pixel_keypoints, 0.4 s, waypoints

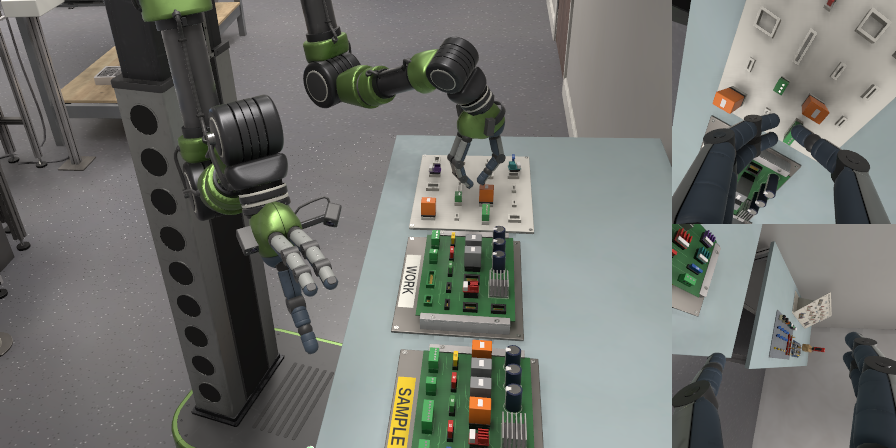R -26 100 824, 40 77 -49, 9 -57 -82, 126, tips 0 -75 146, 12 74 147, -12 74 147. L 266 -89 1407, -3 88 47, 97 -9 24, 13, tips 0 17 145, 12 -13 146, -12 -13 146. Base. Camera 787, -8 -84 -54

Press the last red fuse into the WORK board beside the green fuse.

R439508500i500500500m500500500 L633317590630398587620400585t500498500i500499500m500499500
